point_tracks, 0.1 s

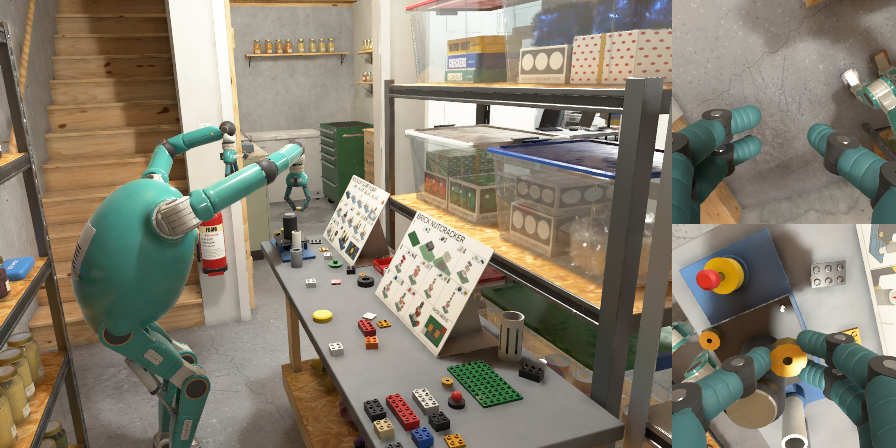R -154 -70 2134, 3 96 28, 100 -2 -5, 16, tips 0 -16 145, 12 17 147, -12 16 147. L -462 -184 2311, 3 96 27, -11 28 -95, 31, tips 0 25 145, 12 -23 147, -12 -23 147. Base. Camera 683, -3 -96 -27
0: (295.9, 177.2, 2.101)
1: (293.1, 206.1, 2.135)
2: (301.7, 206.0, 2.133)
3: (0.000, -0.016, 0.145)
4: (0.012, 0.017, 0.147)
5: (-0.012, 0.016, 0.147)
10: (228.7, 154.6, 2.278)
11: (229.2, 182.7, 2.287)
12: (232.7, 180.4, 2.335)
13: (0.000, 0.025, 0.145)
14: (0.012, -0.023, 0.147)
15: (-0.012, -0.023, 0.147)
base: (0.000, 0.000, 0.000)

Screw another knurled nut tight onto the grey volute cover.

0: (295.9, 187.6, 2.123)
1: (295.0, 215.9, 2.158)
2: (300.0, 215.9, 2.155)
3: (0.000, -0.008, 0.142)
4: (0.012, 0.010, 0.144)
5: (-0.012, 0.010, 0.144)
10: (228.8, 154.5, 2.277)
11: (229.3, 182.7, 2.286)
12: (232.8, 180.3, 2.335)
13: (0.000, 0.024, 0.145)
14: (0.012, -0.024, 0.147)
15: (-0.012, -0.024, 0.147)
